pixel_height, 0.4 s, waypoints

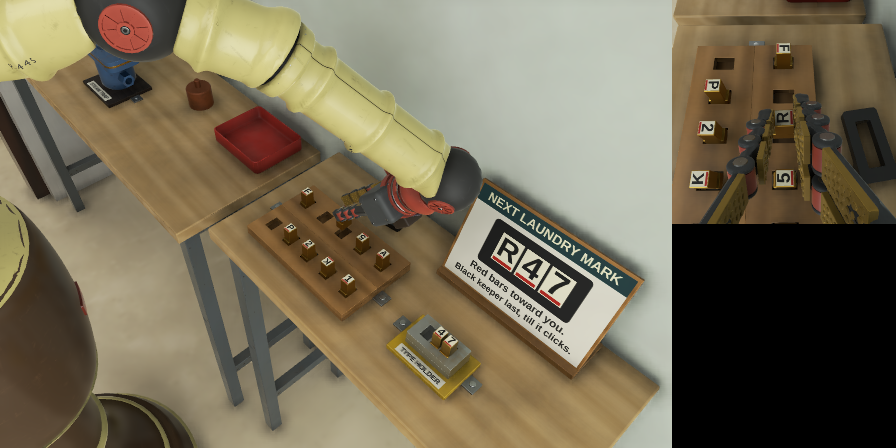R 18 712 683, -45 73 52, 73 -3 68, 17. Camera 801, 0 74 67, 100 0 0

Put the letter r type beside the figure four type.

R354205120502464466492
